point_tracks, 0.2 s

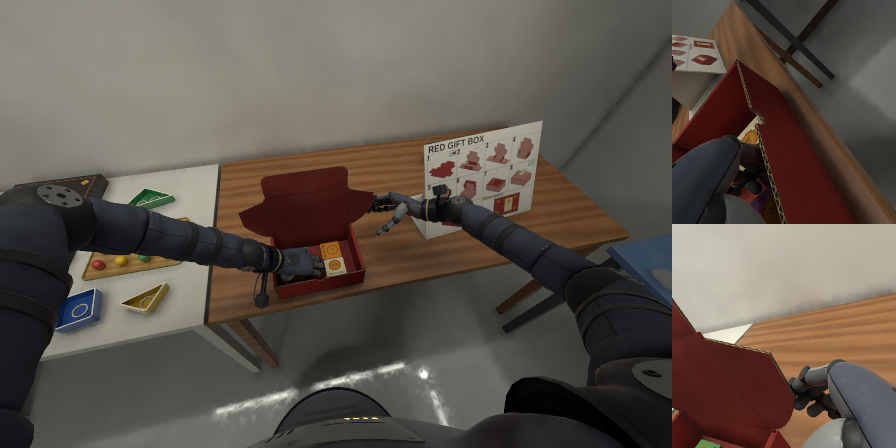R 105 -16 743, -83 52 19, -33 -74 59, 80, tips 15 -1 124, 21 94 125, 4 94 125, -13 95 122, -28 96 107. L -97 155 759, -3 47 88, -98 17 -12, 76, tips 16 -2 124, 20 -93 125, 4 -92 125, -12 -93 122, -28 -94 107. Base. Head -9 52. Camera 1488, 0 -62 -78
0: (409.5, 194.2, 0.720)
1: (379.5, 230.5, 0.714)
2: (364.9, 204.9, 0.772)
3: (0.015, -0.001, 0.124)
4: (0.021, 0.094, 0.125)
5: (0.004, 0.094, 0.125)
6: (-0.013, 0.095, 0.122)
7: (-0.028, 0.096, 0.107)
10: (297.6, 262.7, 0.653)
11: (284.9, 279.7, 0.754)
12: (318.0, 273.4, 0.765)
13: (0.016, -0.002, 0.124)
14: (0.020, -0.093, 0.125)
15: (0.004, -0.092, 0.125)
16: (-0.012, -0.093, 0.122)
17: (-0.028, -0.094, 0.107)
base: (0.000, 0.000, 0.000)
head: (-0.150, 0.901)

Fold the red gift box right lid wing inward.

0: (411.0, 202.7, 0.702)
1: (378.9, 239.1, 0.697)
2: (365.3, 211.8, 0.756)
3: (0.015, -0.001, 0.125)
4: (0.021, 0.095, 0.126)
6: (-0.013, 0.094, 0.122)
10: (297.3, 264.3, 0.663)
11: (284.3, 281.0, 0.762)
12: (317.2, 274.7, 0.775)
13: (0.015, -0.001, 0.125)
14: (0.020, -0.093, 0.126)
15: (0.004, -0.093, 0.125)
head: (-0.147, 0.901)
